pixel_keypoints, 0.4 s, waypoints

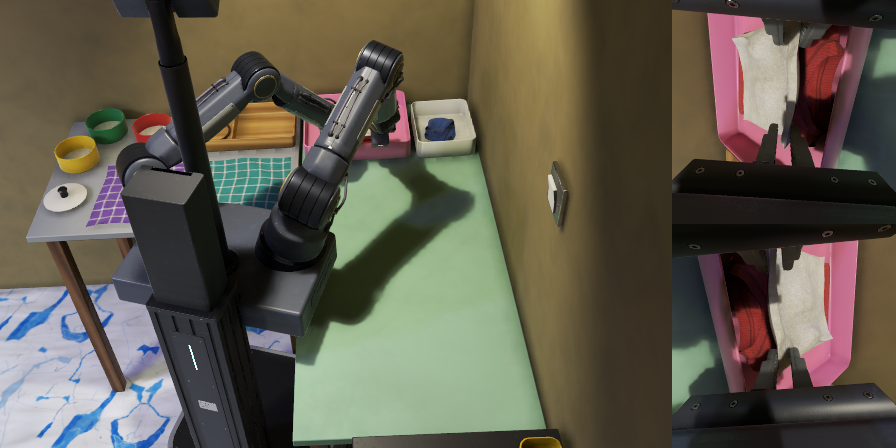R 118 -267 2200, -4 7 100, -5 -100 7, 16. L 7 -261 2203, 7 6 100, 4 100 -7, 15. Base. Camera 1368, -6 -73 -68

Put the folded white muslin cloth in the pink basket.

R543348485539372485538349486 L499352485502375485501353486 B500500500
